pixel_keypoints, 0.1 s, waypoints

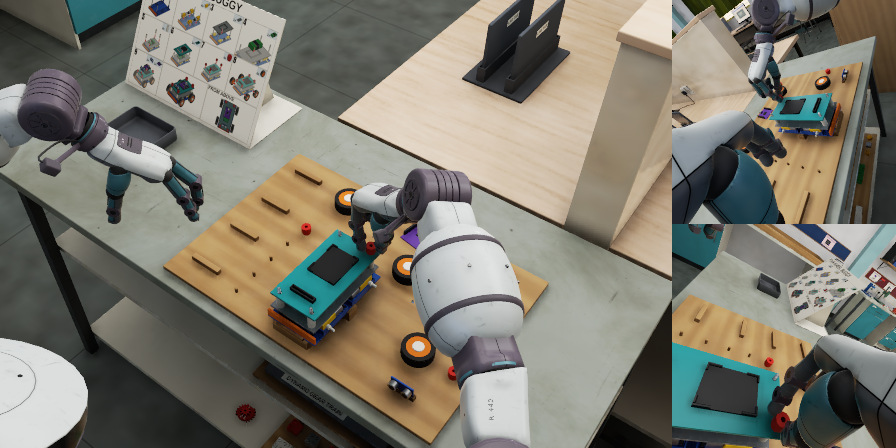R 64 35 1366, -4 65 76, -53 -65 54, 0, tips 8 46 153, 36 67 155, 9 56 87. L -312 -22 1293, 0 69 73, -99 10 -9, 113, tips 21 9 153, 34 -124 155, 9 -125 155. Base. Camera 1905, 0 -69 -72

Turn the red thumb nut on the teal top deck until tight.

R540460501t511505499i497494497m500500499 L305401500t500500500i500499500m500499500 B500500500
